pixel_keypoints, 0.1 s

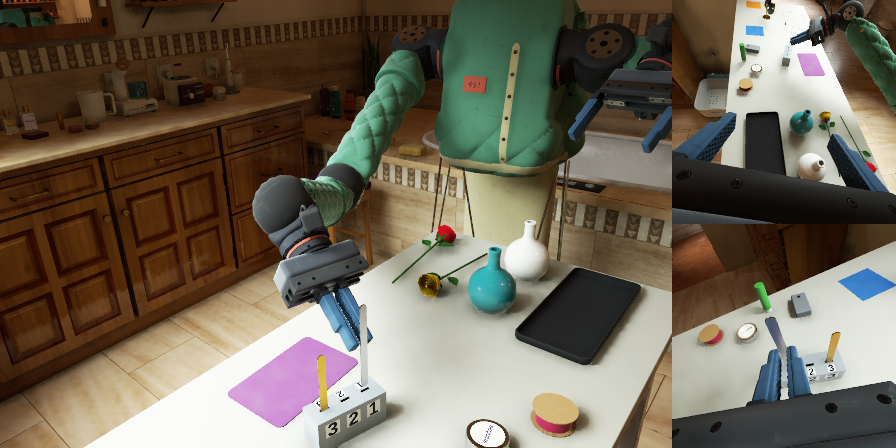R 26 139 658, 47 78 -41, -84 25 -48, 9. L 424 -135 824, -63 76 -15, -53 -28 80, 110. Camera 511, -4 -92 -40

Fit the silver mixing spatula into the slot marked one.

R476550500528663499512673502 L813285500735360500814378500
